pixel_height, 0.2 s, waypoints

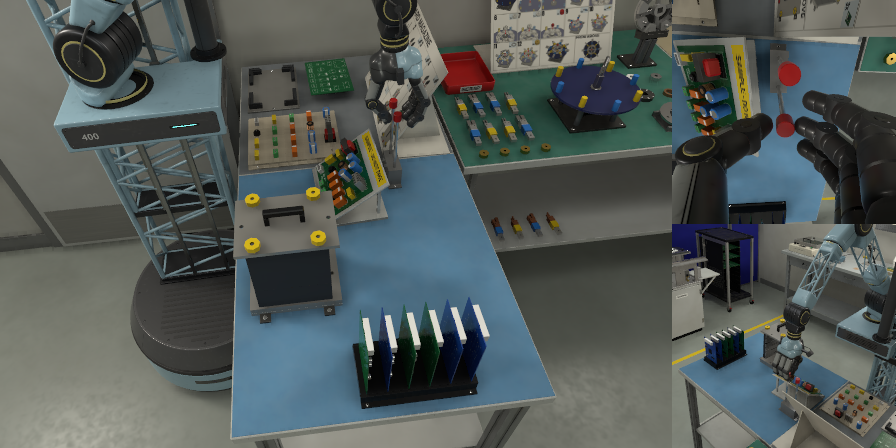R 119 702 972, 8 100 2, 99 -8 11, 23, tips 0 -24 176, 30 27 178, 0 22 178, -30 27 178. Base. Camera 928, -3 75 66, 100 4 0

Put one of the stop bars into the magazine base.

R396112226500500500478t500509499i500500500m500485495r500500500
